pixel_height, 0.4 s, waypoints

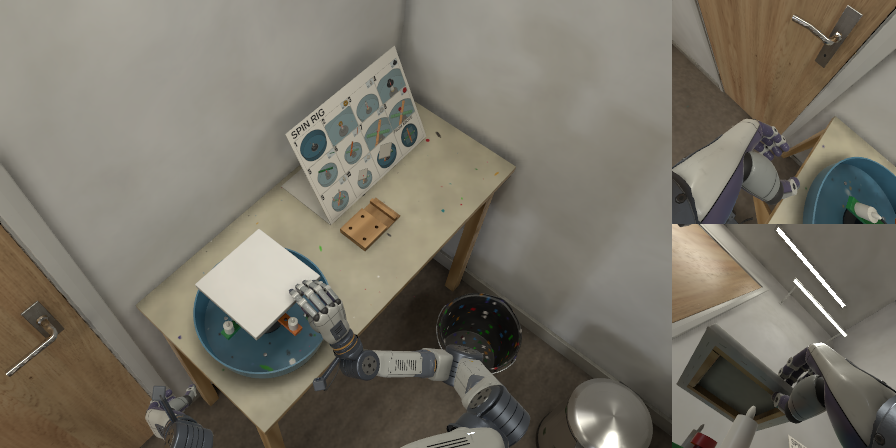R -85 1264 595, -69 -12 72, 4 -99 -12, 9, tips 16 32 123, 22 56 125, 4 56 125, -13 55 121, -28 54 109. L -325 1309 387, 17 64 75, 89 -42 15, 40, tips 15 -19 124, 21 -74 125, 4 -75 125, -12 -75 122, -28 -77 109. Camera 1470, 0 85 52, 100 0 0

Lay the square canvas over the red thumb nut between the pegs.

R296294201500500500491t499522492i498486494m500494497r501497499l500499500 L179392161500500500499t500500500i500501500l500500500
